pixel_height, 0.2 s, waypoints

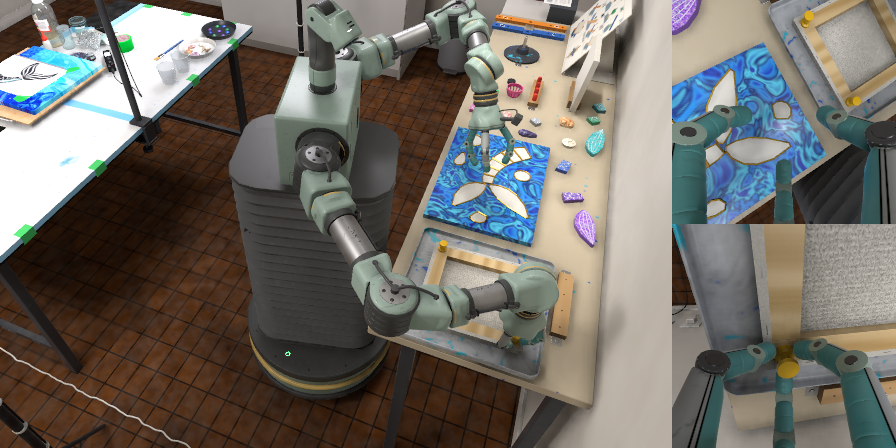R 405 1035 615, 12 99 13, 77 -17 61, 22, tips 0 -18 146, 17 9 146, -17 10 146. L 400 884 1047, 15 89 -44, -37 -36 -86, 70, tips 0 43 147, 37 -22 147, -37 -22 147. Base. Camera 1074, 0 73 68, 100 0 0

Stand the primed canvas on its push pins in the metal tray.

R514337039500500500508t500495500i503502500m497501500 L488161190500500500501t500501500i500500500m500500500 B500500500
